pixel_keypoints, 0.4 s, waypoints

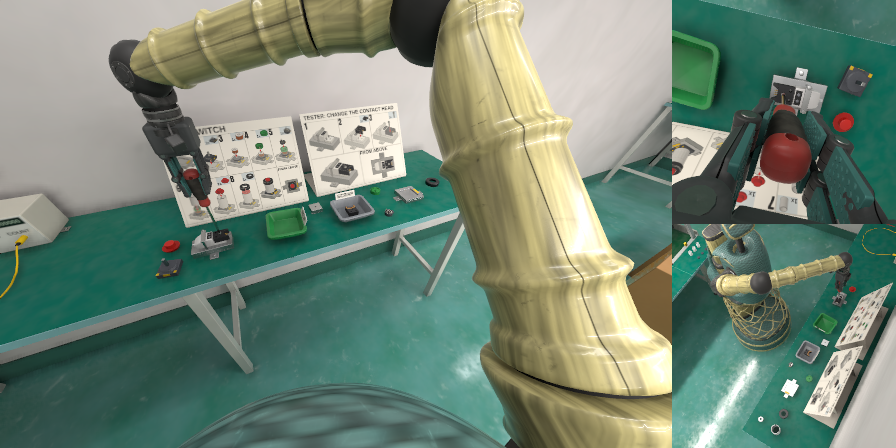R -341 -96 548, -1 75 66, -95 19 -23, 31. Head -6 41. Camera 496, 0 -75 -66

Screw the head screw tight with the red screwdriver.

R339369507365443488360440525 E501500
